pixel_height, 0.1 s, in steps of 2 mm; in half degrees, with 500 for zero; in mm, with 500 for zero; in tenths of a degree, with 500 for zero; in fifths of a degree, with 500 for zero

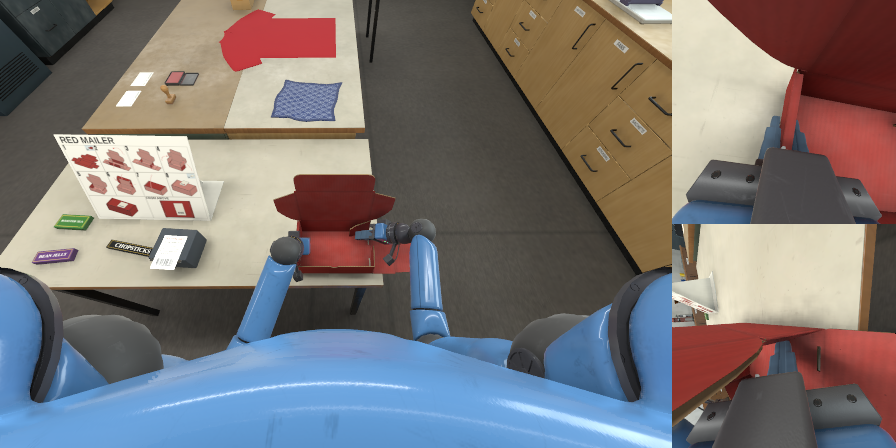R 81 753 387, -74 62 26, 66 74 13, 0. L -127 757 362, 0 86 52, 100 0 1, 13. Base. Head 0 60. Camera 1583, 0 87 50, 100 0 0

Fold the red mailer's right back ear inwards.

R363237413497499502501 L298242410502499500491 B500500500
